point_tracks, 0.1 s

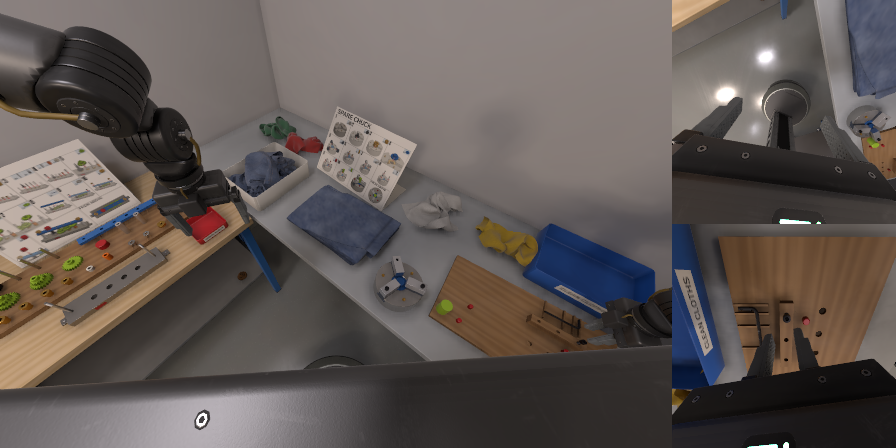R 688 293 598, 0 60 80, -40 73 -55, 28. L -259 -2 487, 0 60 80, 96 -22 16, 110. Base. Camera 759, 0 -60 -80
0: (642.7, 321.9, 0.502)
1: (590.9, 324.2, 0.611)
2: (595.2, 342.1, 0.585)
10: (186.6, 180.9, 0.391)
11: (246.6, 215.8, 0.498)
12: (184.0, 229.1, 0.477)
base: (0.000, 0.000, 0.000)

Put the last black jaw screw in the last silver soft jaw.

0: (645.8, 327.8, 0.501)
1: (593.8, 329.1, 0.610)
2: (598.3, 347.3, 0.584)
10: (186.5, 180.9, 0.392)
11: (246.5, 215.7, 0.499)
12: (184.0, 229.0, 0.477)
